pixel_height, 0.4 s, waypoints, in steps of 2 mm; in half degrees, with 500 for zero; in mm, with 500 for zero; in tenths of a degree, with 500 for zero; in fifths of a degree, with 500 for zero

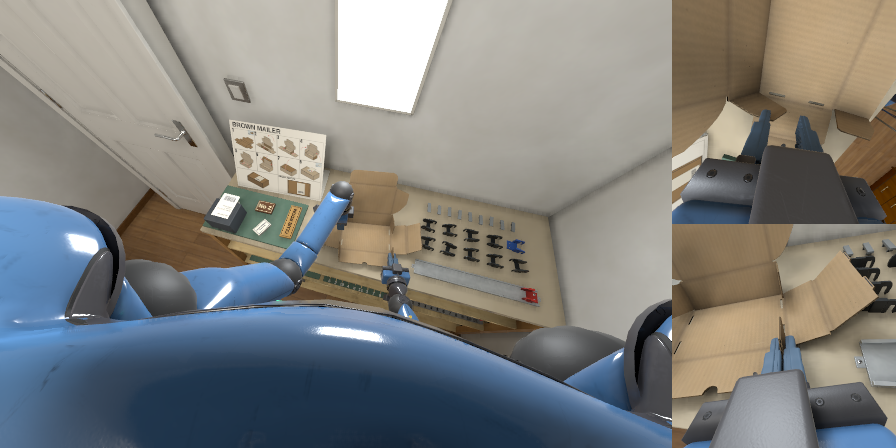R 224 860 290, 8 46 88, 100 1 -9, 6. L 21 820 426, 1 100 3, -8 3 -100, 35. Base. Head 9 63. Camera 1751, 0 89 46, 100 0 0

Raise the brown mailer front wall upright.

R391255446488499500494 L340223462499500501499 B500500500 E501498
